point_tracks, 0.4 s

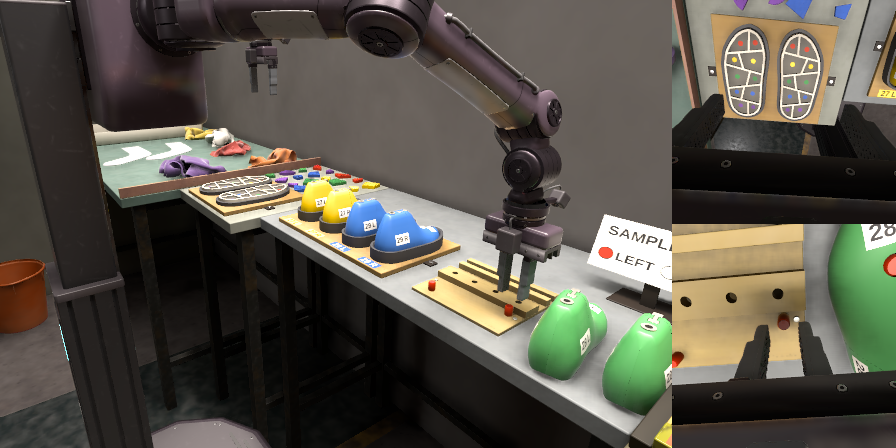R 299 108 766, 0 94 35, 59 28 -76, 27. L -218 -405 1371, 0 94 35, 59 28 -76, 110. Base. Camera 430, 0 -94 -35
0: (522.3, 220.2, 0.724)
1: (500.4, 281.8, 0.784)
2: (524.8, 292.5, 0.749)
10: (260.2, 45.9, 1.329)
11: (273.0, 90.0, 1.322)
12: (252.9, 87.4, 1.420)
base: (0.000, 0.000, 0.000)

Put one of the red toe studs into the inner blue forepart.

0: (520.4, 229.1, 0.730)
1: (498.7, 289.7, 0.790)
2: (522.9, 300.6, 0.755)
10: (260.3, 45.9, 1.329)
11: (273.1, 90.0, 1.322)
12: (252.9, 87.4, 1.420)
